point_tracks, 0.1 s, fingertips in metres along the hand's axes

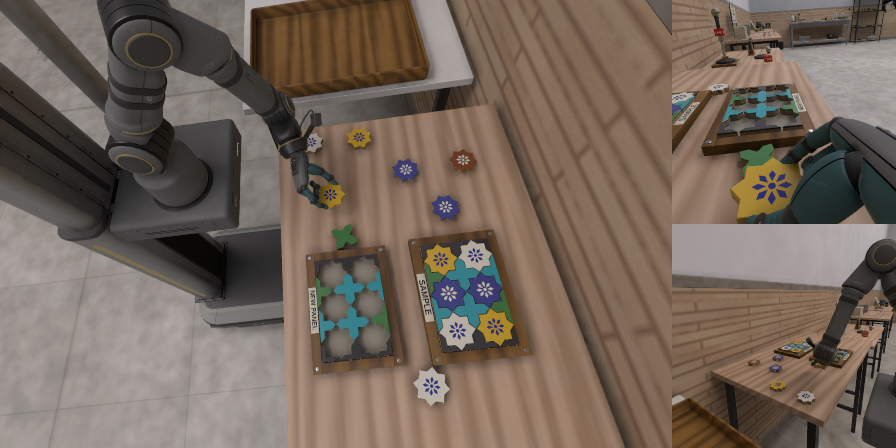R -17 -67 770, 75 48 45, -35 87 -35, 32, tips 13 8 105, 12 69 105, 6 37 54. Base. Camera 1586, -8 -40 -91
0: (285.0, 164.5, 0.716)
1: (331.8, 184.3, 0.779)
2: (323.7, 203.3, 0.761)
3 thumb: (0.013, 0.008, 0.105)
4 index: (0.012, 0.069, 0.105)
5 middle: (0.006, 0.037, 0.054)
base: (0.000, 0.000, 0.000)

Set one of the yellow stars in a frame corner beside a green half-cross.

0: (285.3, 191.5, 0.688)
1: (332.8, 211.8, 0.749)
2: (327.1, 226.6, 0.736)
3 thumb: (0.014, 0.025, 0.103)
4 index: (0.014, 0.052, 0.103)
5 middle: (0.006, 0.037, 0.053)
